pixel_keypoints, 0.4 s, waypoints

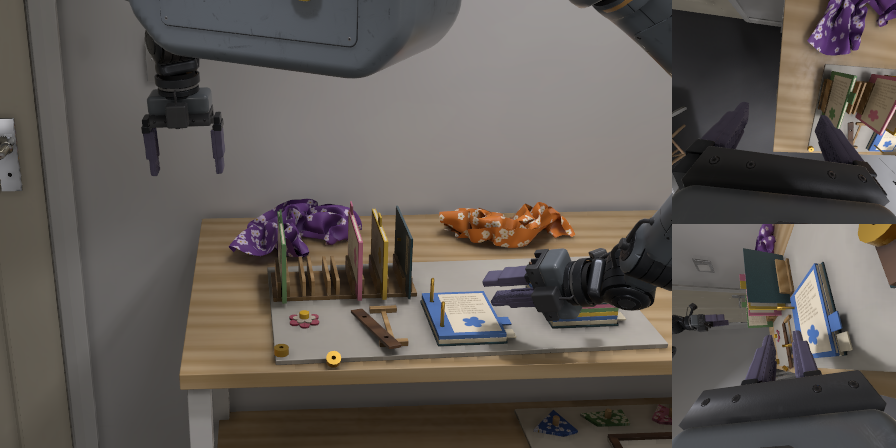R 243 97 1467, -77 10 63, 41 83 38, 26. L -240 -95 1571, 4 91 42, 100 -3 -3, 94. Base. Camera 731, 1 -93 -38

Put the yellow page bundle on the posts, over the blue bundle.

R673513510608540520629565518 L343305500 B500500500
